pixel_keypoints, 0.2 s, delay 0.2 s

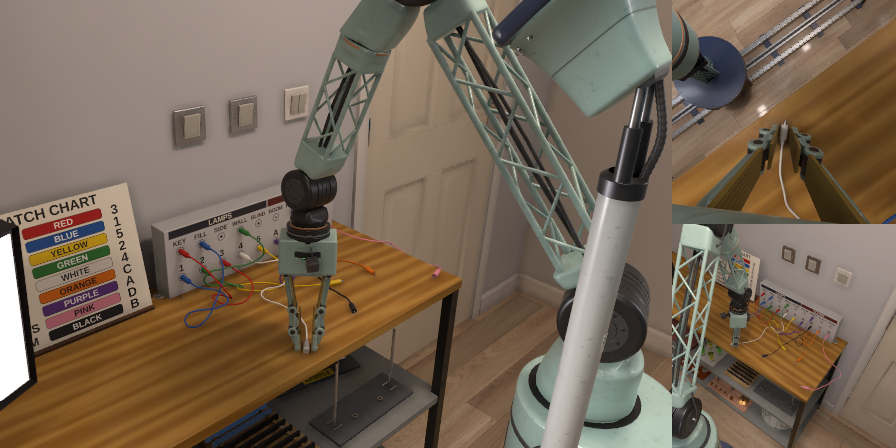R -65 248 1398, -3 95 31, -100 -2 -3, 22. Camera 849, 4 -90 -43

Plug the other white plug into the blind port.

R471593500474669500465668500
